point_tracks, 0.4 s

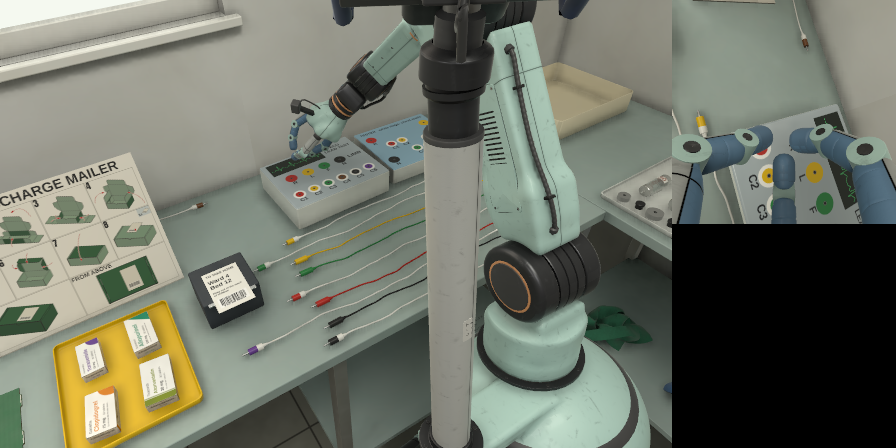R -88 -169 1089, -63 50 60, 18 -66 73, 15, tips 0 -18 145, 12 7 144, -12 7 144. Base. Camera 785, -6 -75 -65
0: (329.3, 117.1, 1.016)
1: (295.3, 154.0, 1.076)
2: (298.9, 145.8, 1.101)
3: (0.000, -0.018, 0.145)
4: (0.012, 0.007, 0.144)
5: (-0.012, 0.007, 0.144)
base: (0.000, 0.000, 0.000)

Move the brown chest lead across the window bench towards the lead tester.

0: (299.6, 128.0, 1.052)
1: (261.3, 158.6, 1.102)
2: (272.5, 154.8, 1.139)
3: (0.000, -0.020, 0.146)
4: (0.018, 0.010, 0.147)
5: (-0.018, 0.010, 0.146)
